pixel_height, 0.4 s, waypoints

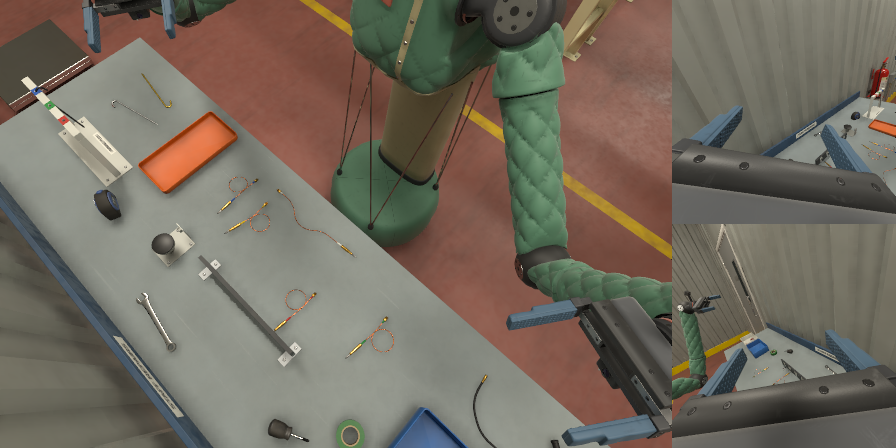R -326 457 521, 22 11 -97, -98 4 -22, 110. L 219 428 15, -98 7 -17, -13 37 92, 110. Camera 974, 0 92 39, 100 0 0

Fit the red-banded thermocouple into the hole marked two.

R150098465520498477497 L545372546500500500500
